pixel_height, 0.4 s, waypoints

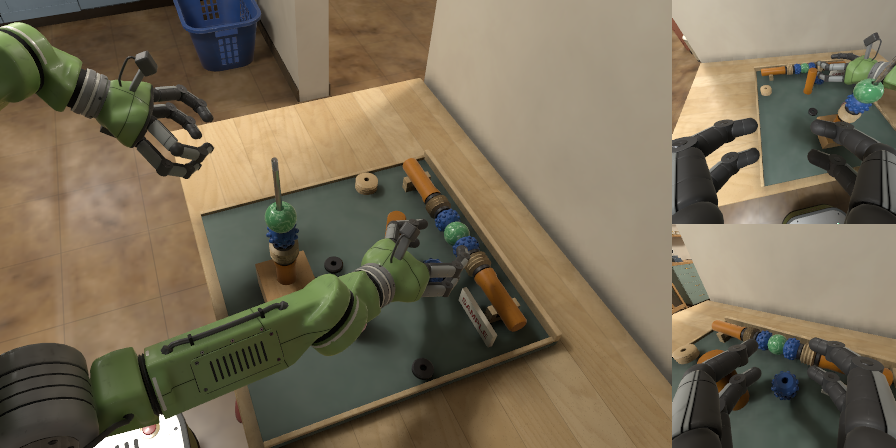R 157 631 494, 65 35 68, 72 1 -69, 56, tips 18 -36 147, 18 36 147, -18 36 147, -18 -36 147. L -187 513 594, 78 61 13, 16 0 -99, 53, tips 18 34 134, 18 -35 134, -18 -34 134, -18 34 134. Base. Camera 731, 1 76 65, 100 -1 0

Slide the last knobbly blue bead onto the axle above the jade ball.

R436251077500501499501t500500499i500500500m500500500r500500500 L204142219500500500501t500500500i500500500m500500500r500500500
